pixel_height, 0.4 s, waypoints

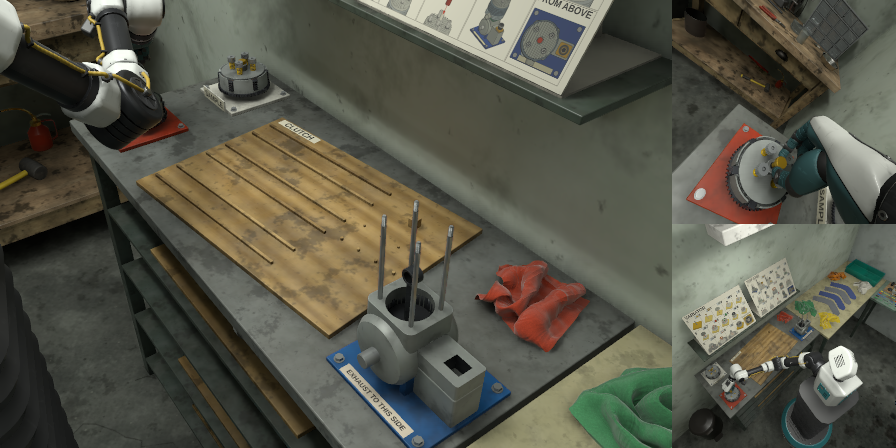R -433 652 1331, 0 100 0, -59 0 81, 5, tips 15 33 123, 16 61 124, 7 45 62, -10 43 56, -22 42 51. Base. Camera 759, 0 61 79, 100 0 0

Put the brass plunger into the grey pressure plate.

R132088093500500500495t501510497i501492497m500500500r499500500l500500500 B500500500
